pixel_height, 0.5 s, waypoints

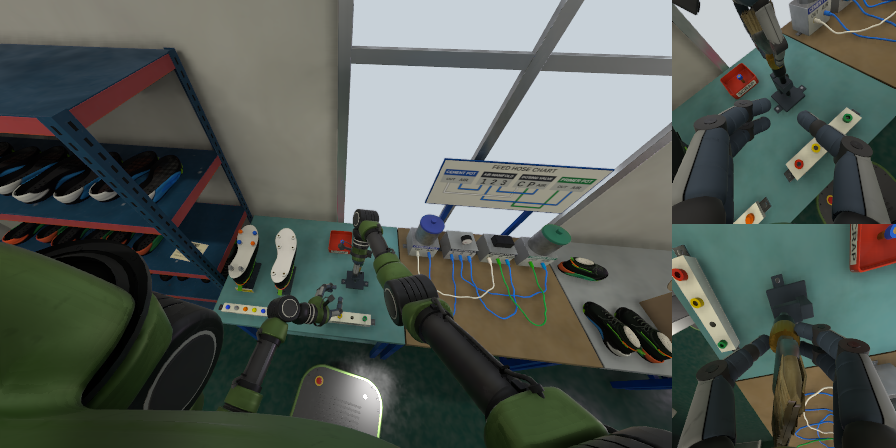R 90 846 433, 1 100 0, 26 -1 97, 25, tips 0 -22 145, 12 20 147, -12 20 146. L -1 812 299, 47 57 67, 62 32 -71, 29, tips 0 24 146, 12 -22 146, -12 -22 146. Base. Camera 1023, 0 79 61, 100 0 0

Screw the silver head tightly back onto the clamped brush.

R356265176500643502485t500517494i500488496m500490497 L335294211500500500501t500500500i500499500m500500500 B500500500
